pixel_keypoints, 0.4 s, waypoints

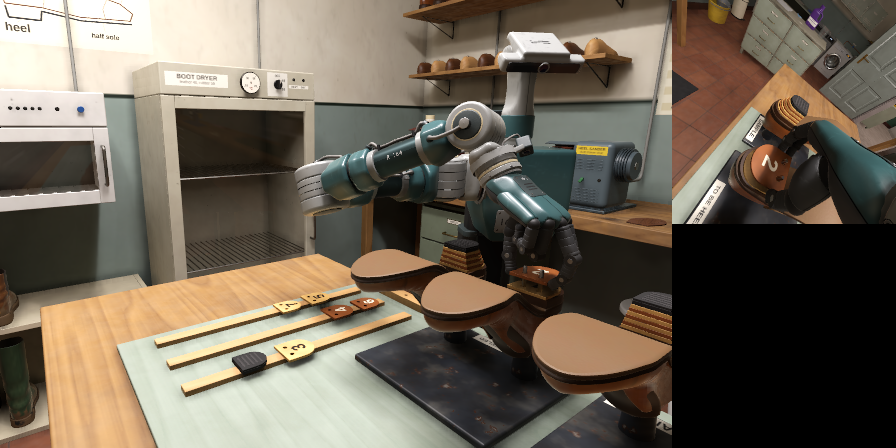R 279 67 607, 0 97 22, 57 18 -80, 52, tips 14 13 125, 24 79 125, 7 80 126, -10 43 56, -22 42 52. Base. Camera 1208, 1 -97 -23

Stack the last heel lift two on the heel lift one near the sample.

R704460506677577496714594516t501508499i500495500m500496499r500499500l500500499 B500500500
